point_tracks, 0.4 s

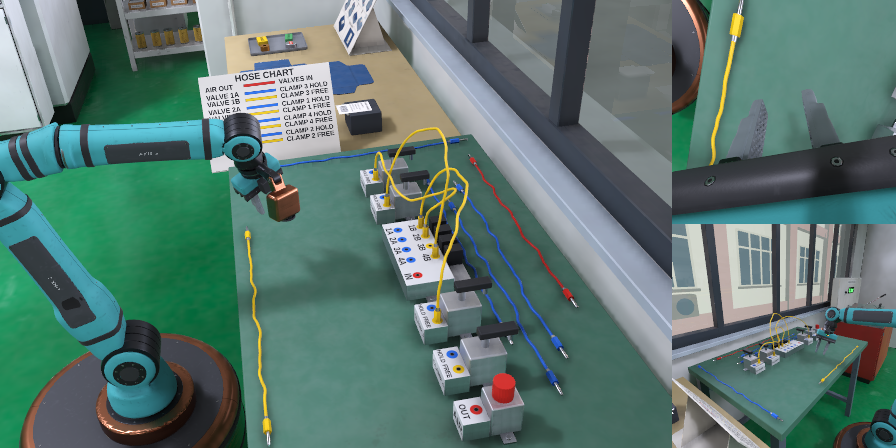R -165 -50 1648, 17 61 77, 72 -61 33, 36. Base. Camera 1001, -7 -83 -55
0: (253.3, 168.6, 1.555)
1: (257.6, 209.1, 1.639)
2: (275.0, 195.1, 1.657)
base: (0.000, 0.000, 0.000)

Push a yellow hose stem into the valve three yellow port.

0: (239.5, 181.7, 1.612)
1: (234.2, 211.7, 1.710)
2: (256.0, 206.7, 1.718)
